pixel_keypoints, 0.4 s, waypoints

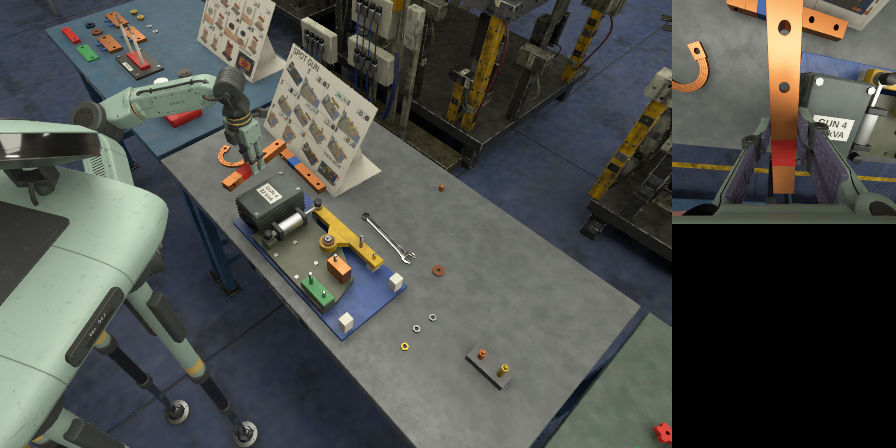R -233 -170 1220, 7 64 77, 77 46 -45, 30. Base. Camera 1005, 0 -62 -79

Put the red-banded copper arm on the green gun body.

R428369443435421440448422448 B500500500
